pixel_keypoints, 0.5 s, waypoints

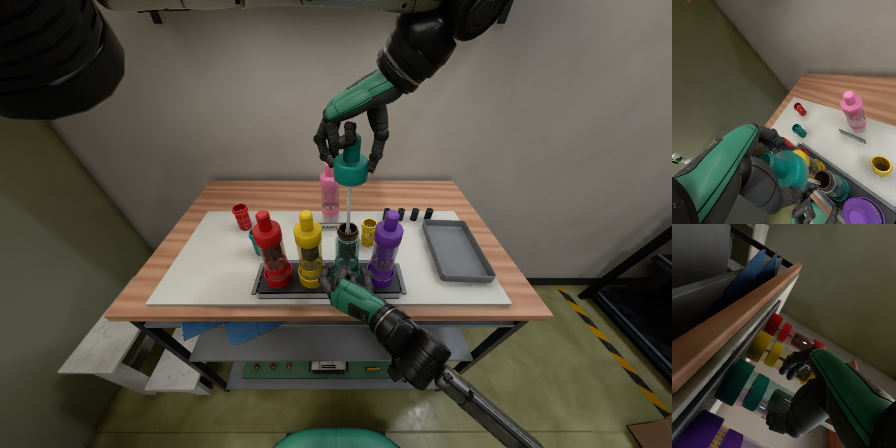R 26 105 504, 1 -54 84, -100 -2 0, 56, tips 15 12 124, 24 83 125, 6 83 126, -10 43 56, -22 41 51. L 27 -106 375, 0 75 66, 91 27 -30, 50, tips 15 -14 124, 23 -78 125, 6 -80 125, -10 -43 56, -22 -42 51. Base. Head 0 38. Camera 521, 0 -74 -67

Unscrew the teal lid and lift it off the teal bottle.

R509615361531569418492558426t500497500i500502500m500502500r500497510l501498508 L458163317485341361452334356t502456485i498521495m500525493r500500500l500500500 B500500500
